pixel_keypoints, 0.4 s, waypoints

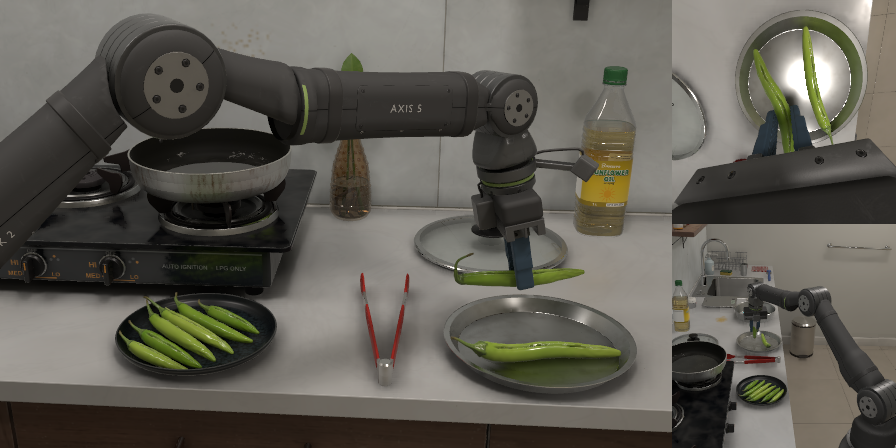R 232 63 1066, 20 90 37, 8 37 -93, 20. Camera 1405, 0 -93 -37

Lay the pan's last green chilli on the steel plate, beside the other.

R678496515685613512693632517
